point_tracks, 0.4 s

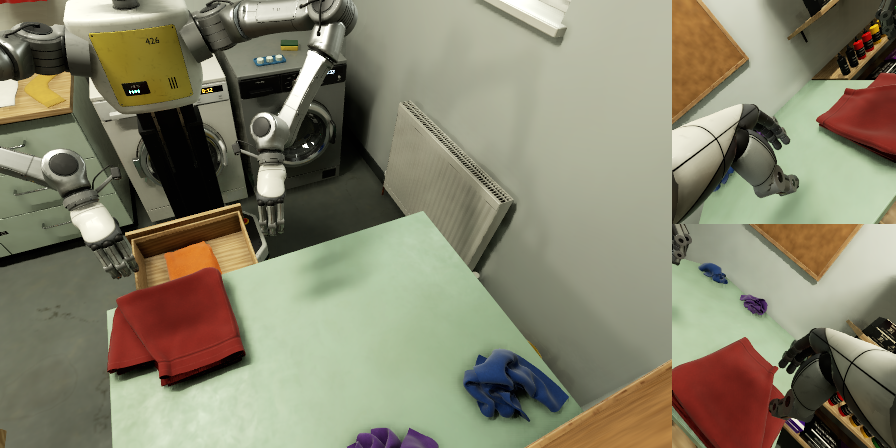R -483 85 846, 9 77 63, 60 47 -65, 49, tips 13 18 134, 25 84 135, 6 84 135, -12 84 131. L -170 -3 941, -1 80 60, -13 -60 79, 49, tips 13 -18 134, 25 -83 136, 7 -84 135, -11 -84 131. Base. Camera 1748, 5 -66 -75
0: (100.3, 219.6, 0.771)
1: (122.4, 252.1, 0.869)
2: (129.4, 268.1, 0.824)
3: (0.013, 0.018, 0.134)
4: (0.025, 0.084, 0.135)
5: (0.006, 0.084, 0.135)
6: (-0.012, 0.084, 0.131)
10: (264.0, 181.4, 0.869)
11: (269.1, 214.2, 0.968)
12: (268.6, 230.2, 0.914)
13: (0.013, -0.018, 0.134)
14: (0.025, -0.083, 0.136)
15: (0.007, -0.084, 0.135)
16: (-0.011, -0.084, 0.131)
base: (0.000, 0.000, 0.000)

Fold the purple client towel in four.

0: (102.2, 220.5, 0.771)
1: (124.0, 252.8, 0.869)
2: (131.1, 268.9, 0.824)
10: (265.6, 182.6, 0.870)
11: (270.4, 215.2, 0.969)
12: (270.1, 231.3, 0.915)
15: (0.007, -0.083, 0.135)
16: (-0.011, -0.085, 0.131)
base: (0.052, 0.055, -0.002)
